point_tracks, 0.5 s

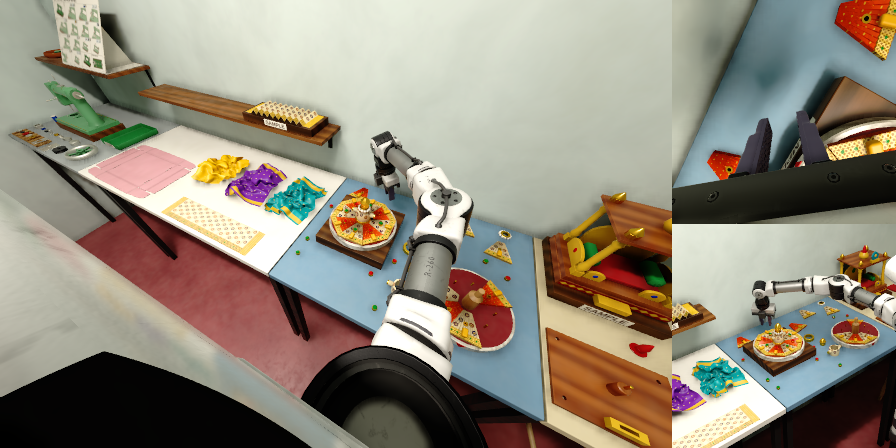R 209 -116 871, 28 59 75, 23 72 -65, 29. Base. Camera 1450, 0 -67 -74
0: (385.4, 169.1, 0.780)
1: (386.3, 189.1, 0.887)
2: (391.2, 197.1, 0.855)
base: (0.000, 0.000, 0.000)

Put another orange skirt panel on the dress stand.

0: (362.8, 166.9, 0.818)
1: (360.8, 184.3, 0.933)
2: (370.5, 189.2, 0.911)
